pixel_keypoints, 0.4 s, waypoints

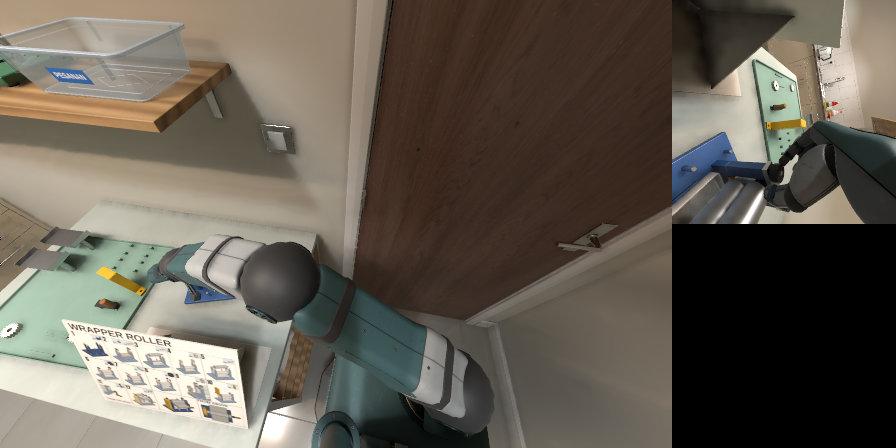R -484 146 695, -11 10 99, -98 17 -13, 19, tips 15 23 124, 15 70 126, 6 43 74. Base. Camera 803, 0 -60 -80

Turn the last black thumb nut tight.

R318577500349567499340570501t500500500i499500500m500500500 B500500500
